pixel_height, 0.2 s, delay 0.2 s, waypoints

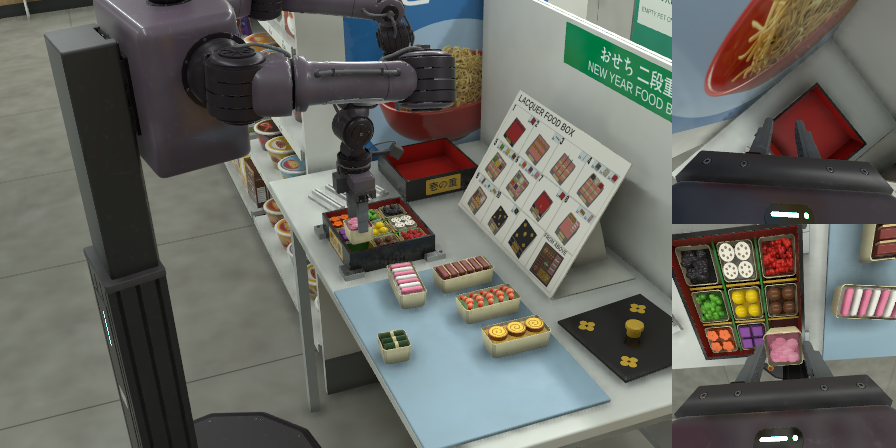R -8 872 1536, 0 100 0, 31 0 -95, 52. L 125 806 1981, 14 95 29, 89 0 -45, 30. Base. Camera 980, -3 50 87, 100 6 0

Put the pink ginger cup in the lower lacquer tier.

R358219108500501500499 L405105175500501500500 B500500500
